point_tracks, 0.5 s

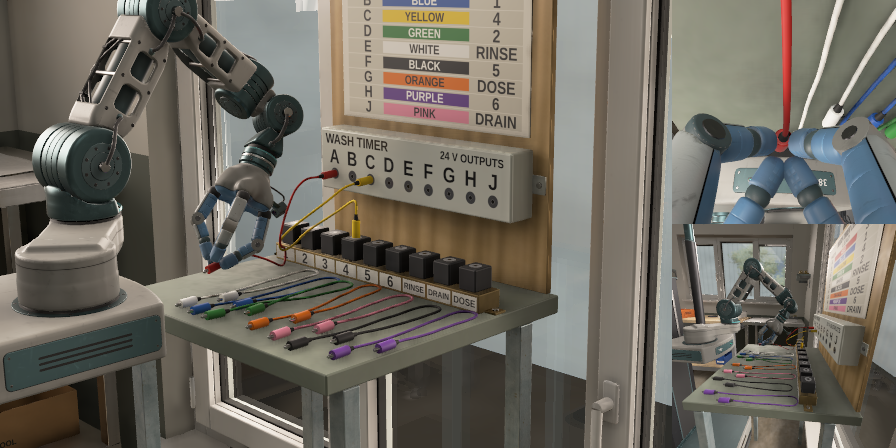R -194 51 1818, -37 88 -29, 20 -23 -95, 13, tips 0 -20 156, 18 0 157, 0 11 154, -11 0 154. Base. Camera 523, -2 -97 -23
0: (244.4, 189.5, 1.853)
1: (214.5, 256.2, 1.834)
2: (216.5, 252.1, 1.802)
3: (0.000, -0.020, 0.156)
4: (0.018, 0.000, 0.157)
5: (0.000, 0.011, 0.154)
6: (-0.011, 0.000, 0.154)
base: (0.000, 0.000, 0.000)

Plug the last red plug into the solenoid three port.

0: (248.9, 144.5, 1.811)
1: (248.8, 216.3, 1.843)
2: (249.3, 218.5, 1.824)
3: (0.000, -0.016, 0.154)
4: (0.009, 0.000, 0.153)
5: (0.000, 0.009, 0.153)
6: (-0.010, 0.000, 0.153)
